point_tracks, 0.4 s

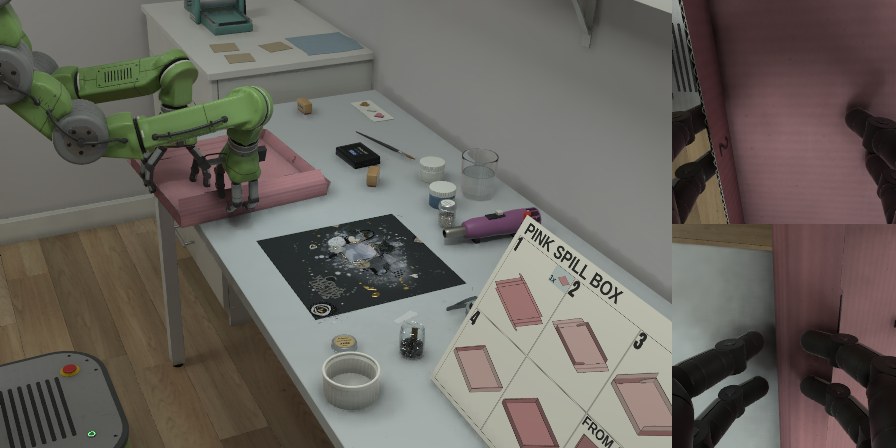R -211 -53 1887, -19 65 73, -44 -72 53, 24, tips 18 -20 147, 18 19 146, -18 19 146, -18 -20 146. L -360 -94 2018, -9 90 43, 90 -11 41, 87, tips 18 49 147, 18 -54 147, -18 -52 147, -18 70 146. Base. Camera 1651, 1 -88 -48
0: (239.6, 156.5, 1.799)
1: (237.2, 204.9, 1.875)
2: (229.3, 190.0, 1.898)
3: (0.018, -0.020, 0.147)
4: (0.018, 0.019, 0.146)
5: (-0.018, 0.019, 0.146)
6: (-0.018, -0.020, 0.146)
10: (173.5, 129.6, 1.966)
11: (196.1, 178.4, 2.040)
12: (148.8, 182.6, 1.996)
13: (0.018, 0.049, 0.147)
14: (0.018, -0.054, 0.147)
15: (-0.018, -0.052, 0.147)
16: (-0.018, 0.070, 0.146)
base: (0.000, 0.000, 0.000)

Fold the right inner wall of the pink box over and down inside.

0: (239.8, 161.4, 1.805)
1: (237.4, 209.8, 1.881)
2: (229.2, 194.4, 1.905)
3: (0.018, -0.020, 0.146)
4: (0.018, 0.022, 0.147)
5: (-0.018, 0.020, 0.147)
10: (174.8, 133.7, 1.973)
11: (191.4, 183.4, 2.043)
12: (150.7, 185.3, 2.003)
13: (0.018, 0.045, 0.147)
14: (0.018, -0.043, 0.148)
15: (-0.018, -0.042, 0.147)
16: (-0.018, 0.052, 0.150)
